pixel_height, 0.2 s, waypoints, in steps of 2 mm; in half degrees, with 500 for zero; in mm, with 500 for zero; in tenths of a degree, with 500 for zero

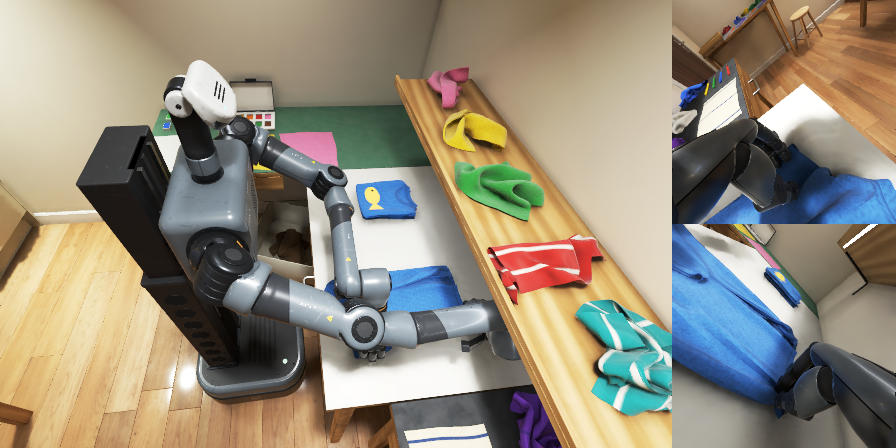R 430 897 386, 13 99 10, -6 -9 99, 0, tips 15 41 123, 24 51 125, 6 53 125, -13 48 121. L 121 897 322, -3 98 20, -14 -20 97, 28, tips 17 -24 123, 25 -68 124, 6 -69 124, -15 -69 121. Base. Camera 1721, 4 77 64, 100 -5 0

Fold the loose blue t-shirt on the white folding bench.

R466321412500500500500t507538479i498477488m500488493r500500500 L363346410500500500505t500500500i501493501m500496501r500500500 B500500500
